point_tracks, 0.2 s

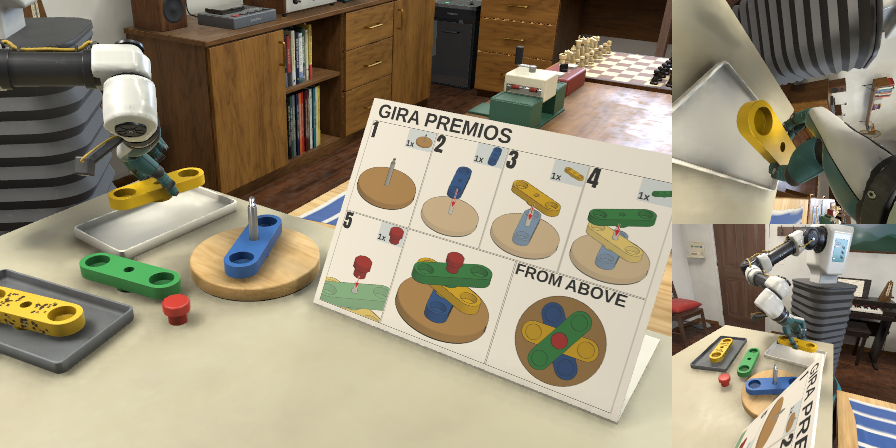R -296 -68 1194, 39 61 69, -68 -32 66, 44, tips 15 17 124, 24 77 126, 6 76 125, -10 42 56, -22 41 51. Base. Camera 544, 0 -90 -44
0: (118.7, 133.7, 1.112)
1: (171.0, 188.3, 1.173)
2: (151.6, 177.6, 1.216)
3: (0.015, 0.017, 0.124)
4: (0.024, 0.077, 0.126)
5: (0.006, 0.076, 0.125)
6: (-0.010, 0.042, 0.056)
7: (-0.022, 0.041, 0.051)
base: (0.000, 0.000, 0.000)

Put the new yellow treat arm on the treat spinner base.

0: (122.9, 127.7, 1.099)
1: (173.8, 184.6, 1.156)
2: (163.1, 175.0, 1.193)
3: (0.016, 0.041, 0.119)
4: (0.023, 0.064, 0.124)
5: (0.006, 0.063, 0.122)
6: (-0.011, 0.043, 0.055)
7: (-0.021, 0.041, 0.051)
